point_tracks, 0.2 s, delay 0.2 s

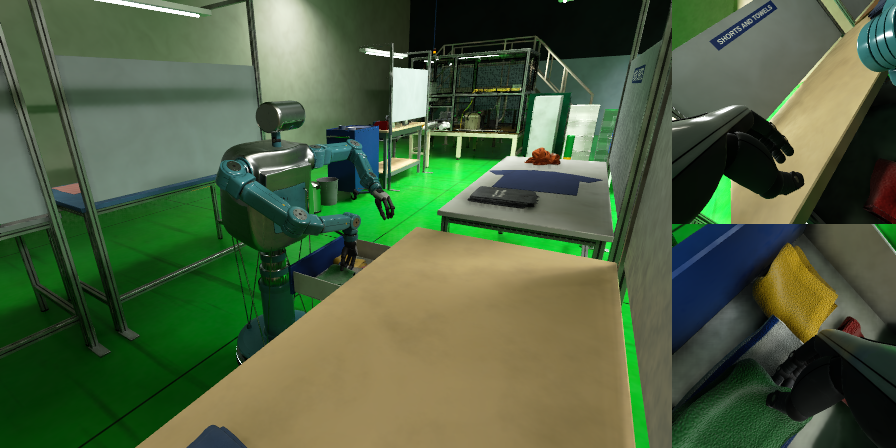R 35 199 1597, -33 92 -20, 47 34 81, 9, tips 15 32 124, 22 55 125, 5 57 124. L 229 -34 1641, 22 97 -5, -40 13 91, 24, tips 15 -27 125, 21 -66 125, 4 -66 126. Base. Camera 1435, -3 -94 -34
0: (351.7, 242.7, 1.621)
1: (341.4, 267.3, 1.585)
2: (344.4, 268.9, 1.609)
3: (0.015, 0.032, 0.124)
4: (0.022, 0.055, 0.125)
5: (0.005, 0.057, 0.124)
10: (379.5, 189.7, 1.646)
11: (383.0, 216.1, 1.660)
12: (388.1, 214.7, 1.621)
13: (0.015, -0.027, 0.125)
14: (0.021, -0.066, 0.125)
15: (0.004, -0.066, 0.126)
base: (0.000, 0.000, 0.000)

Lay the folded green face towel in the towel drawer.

0: (351.8, 243.3, 1.624)
1: (340.8, 267.3, 1.580)
2: (345.7, 270.0, 1.620)
3: (0.015, 0.025, 0.125)
4: (0.021, 0.069, 0.125)
5: (0.004, 0.069, 0.126)
10: (379.5, 189.8, 1.646)
11: (383.1, 216.1, 1.660)
12: (388.1, 214.7, 1.621)
14: (0.021, -0.067, 0.125)
15: (0.004, -0.067, 0.126)
